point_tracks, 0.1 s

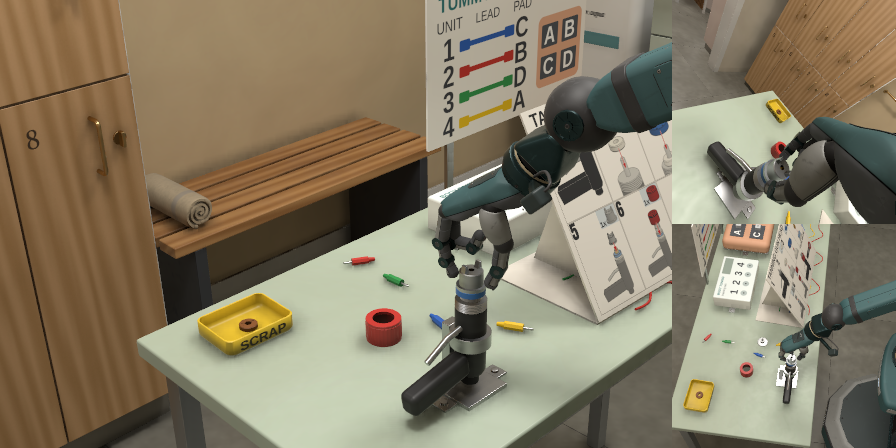R 157 56 1096, 5 90 44, -81 -22 54, 20, tips 15 23 124, 15 72 125, 6 43 74. Camera 704, -5 -90 -44
0: (472.5, 176.1, 1.043)
1: (486.5, 276.1, 1.085)
2: (455.7, 267.5, 1.106)
3: (0.015, 0.023, 0.124)
4: (0.015, 0.072, 0.125)
5: (0.006, 0.043, 0.074)

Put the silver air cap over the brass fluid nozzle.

0: (472.4, 176.2, 1.043)
1: (484.7, 275.6, 1.086)
2: (457.4, 267.9, 1.105)
3: (0.015, 0.025, 0.124)
4: (0.015, 0.069, 0.125)
